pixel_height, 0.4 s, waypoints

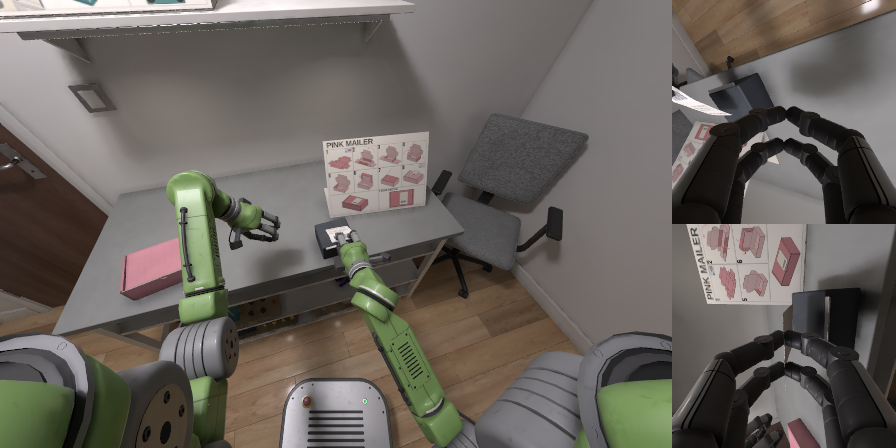R 25 540 393, -21 40 89, 9 92 -39, 0, tips 18 -5 146, 18 6 145, -18 6 145, -18 -5 146. L -191 533 412, 42 88 24, -91 41 11, 0, tips 19 9 145, 18 -5 146, -18 -6 145, -18 7 145. Base. Head 0 50. Camera 704, 0 77 64, 100 0 0

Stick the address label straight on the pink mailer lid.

R339233167487526498500t500518490i500477487m500477487r500524486 L271232170500500500500t500480488i500528481m500528481r500472481 B500500500
